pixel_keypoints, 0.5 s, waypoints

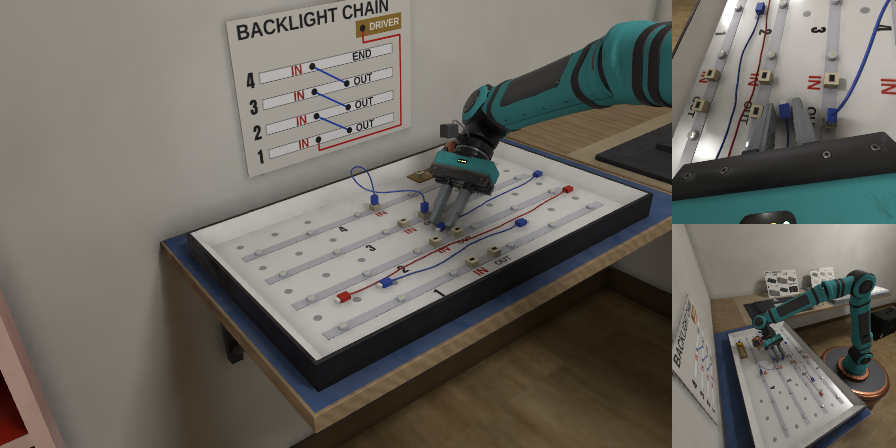R 189 -8 1060, -43 88 -20, -79 -26 56, 21. Camera 554, -7 -87 -48

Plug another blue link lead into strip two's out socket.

R633395491610484499600479488
